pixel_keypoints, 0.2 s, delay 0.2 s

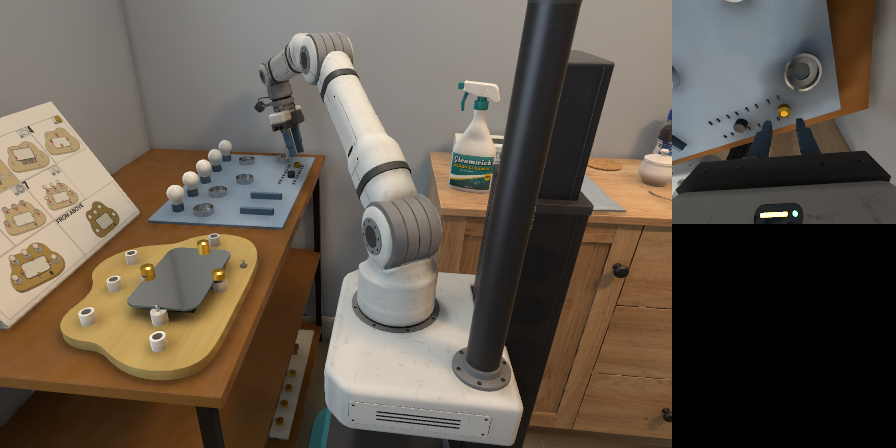R -118 -217 1336, 24 91 34, 41 -41 82, 34. Base. Camera 1261, 0 -89 -46

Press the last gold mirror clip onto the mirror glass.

R448335504455398504464390504 B500500500
